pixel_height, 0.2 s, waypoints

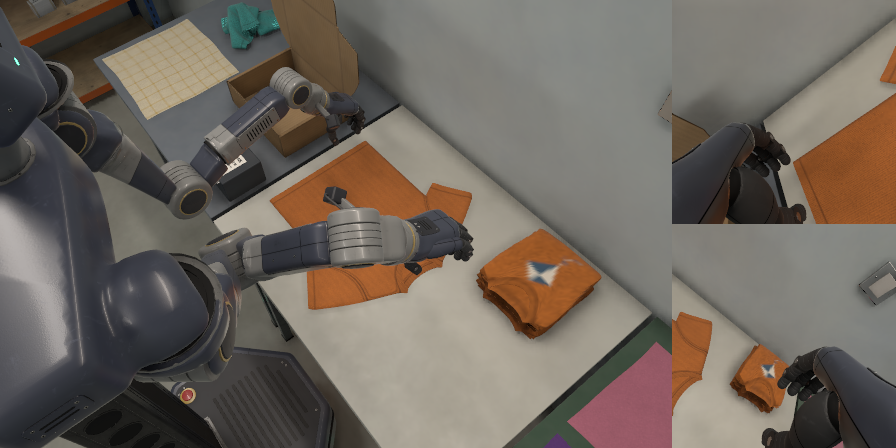R 91 749 420, 15 99 0, 80 -12 58, 46, tips 15 16 125, 21 77 125, 4 77 125, -12 78 122, -27 80 109. L -55 953 880, 0 100 0, -80 0 -60, 46, tips 15 -16 124, 21 -77 126, 4 -78 126, -12 -78 122, -27 -80 109. Base. Camera 1046, -7 83 55, 100 8 0

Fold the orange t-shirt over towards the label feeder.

R470201326498498477499t500500500i500500500m500500500r500500500l500500500 L345133094500500500501t500500500i500500500m500500500r500500500l500500500 B500500500
